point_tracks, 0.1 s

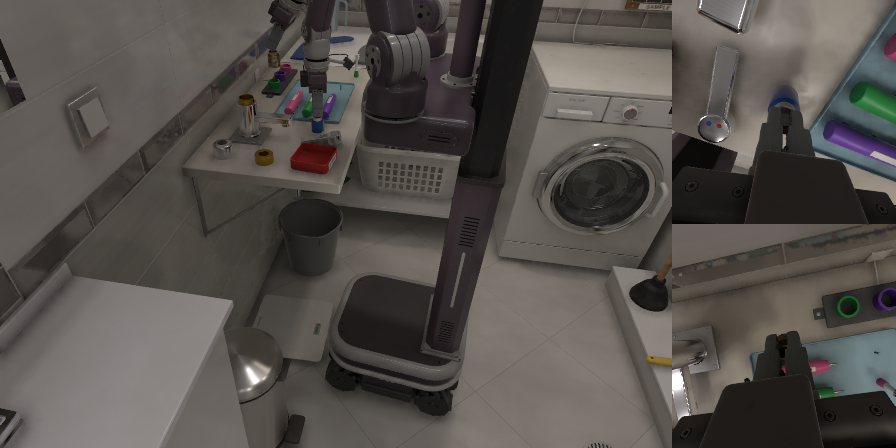R -190 -536 1394, -48 63 62, 21 -60 77, 9. L -53 -323 1339, -1 79 61, -7 -61 79, 9. Base. Camera 1491, 1 -79 -62
0: (287.8, 6.6, 1.320)
1: (269.7, 44.8, 1.383)
2: (272.7, 41.8, 1.405)
10: (315.9, 68.8, 1.265)
11: (316.4, 108.2, 1.350)
12: (316.8, 112.4, 1.328)
base: (0.000, 0.000, 0.000)

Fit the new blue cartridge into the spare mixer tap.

0: (287.8, 6.5, 1.320)
1: (270.2, 44.2, 1.386)
2: (272.3, 42.2, 1.402)
10: (315.9, 66.6, 1.261)
11: (316.4, 106.8, 1.343)
12: (316.6, 109.8, 1.327)
